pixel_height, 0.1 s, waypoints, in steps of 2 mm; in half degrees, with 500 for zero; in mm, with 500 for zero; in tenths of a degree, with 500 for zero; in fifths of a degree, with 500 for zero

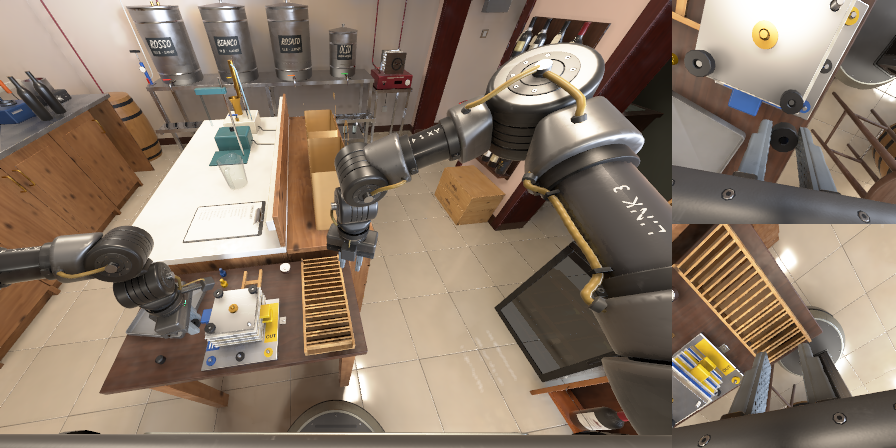R 37 495 334, 0 100 0, 97 0 -26, 30. L -374 607 223, 0 100 0, 31 0 -95, 25. Base. Head 0 46. Camera 1616, 0 72 70, 100 0 0

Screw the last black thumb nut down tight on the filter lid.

R349263561500501500500 L220317503500481500475 B500500500 E496500
